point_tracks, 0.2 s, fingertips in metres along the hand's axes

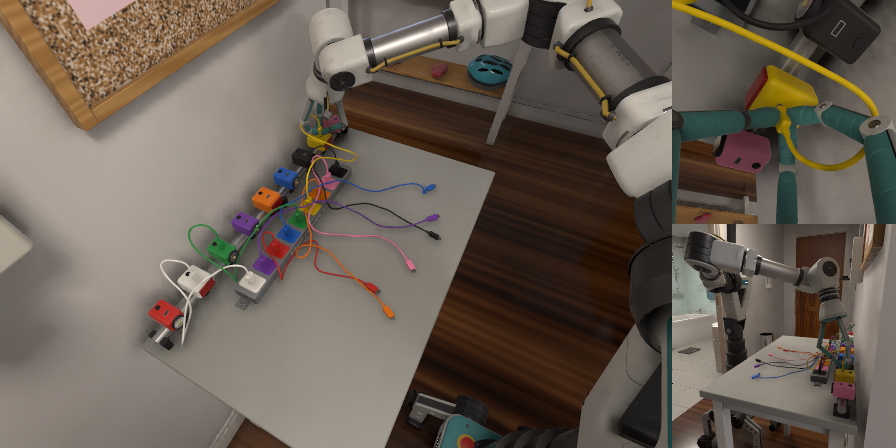R -42 -242 948, -12 35 93, -88 -47 6, 0, tips 0 -9 194, 5 3 199, -1 4 199. Base. Camera 681, -4 -62 -79
0: (322.8, 98.5, 0.837)
1: (322.0, 131.1, 0.947)
2: (315.2, 127.6, 0.949)
3 thumb: (0.000, -0.009, 0.194)
4 index: (0.005, 0.003, 0.199)
5 middle: (-0.001, 0.004, 0.199)
base: (0.000, 0.000, 0.000)

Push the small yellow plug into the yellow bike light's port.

0: (324.1, 100.8, 0.845)
1: (336.6, 139.7, 0.952)
2: (304.4, 123.3, 0.960)
3 thumb: (0.000, 0.024, 0.178)
4 index: (-0.046, -0.027, 0.161)
5 middle: (0.047, -0.027, 0.161)
